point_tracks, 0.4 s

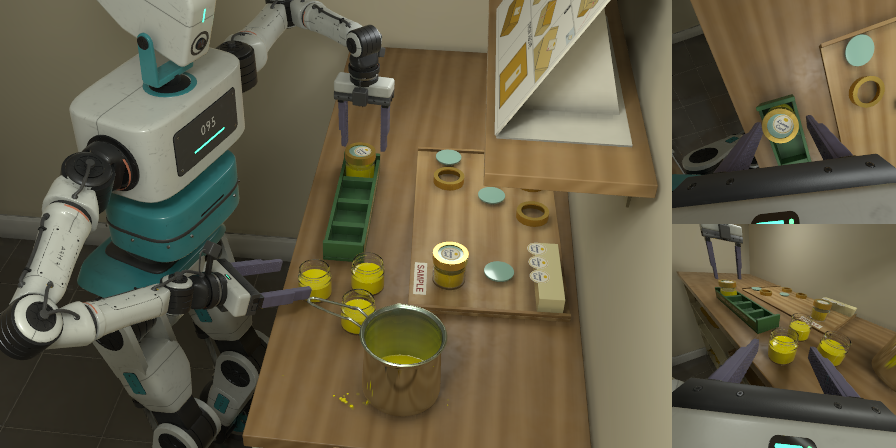R -92 109 1849, 77 -7 64, 58 49 -65, 92. L 66 -190 2178, 2 79 61, 96 15 -23, 82. Base. Camera 1290, -1 -79 -61
0: (238.1, 285.0, 1.772)
1: (273.3, 263.4, 1.885)
2: (304.7, 293.3, 1.813)
10: (363.1, 96.3, 2.105)
11: (384.5, 144.2, 2.167)
12: (342.2, 138.4, 2.190)
base: (0.000, 0.000, 0.000)

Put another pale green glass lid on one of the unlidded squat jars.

0: (238.3, 285.0, 1.772)
1: (273.5, 263.4, 1.885)
2: (304.9, 293.4, 1.813)
10: (400.0, 87.0, 2.118)
11: (419.0, 133.4, 2.185)
12: (378.3, 130.7, 2.197)
